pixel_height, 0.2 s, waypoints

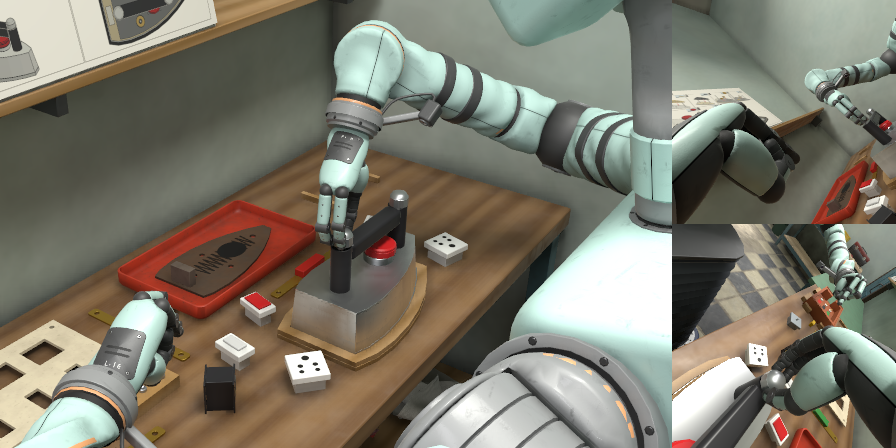R 20 510 895, 0 100 0, -41 0 -91, 16, tips 12 25 104, 19 55 105, 5 52 105. L -134 484 665, 18 53 83, -11 85 -51, 0, tips 18 -37 67, 15 -39 104, 5 -37 62. Base. Camera 650, 1 49 87, 100 -3 0

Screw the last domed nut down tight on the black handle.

R341230142500500500484t504512497i500492498m500496498 L173329166t500500500i500499501m500500500 B500500500
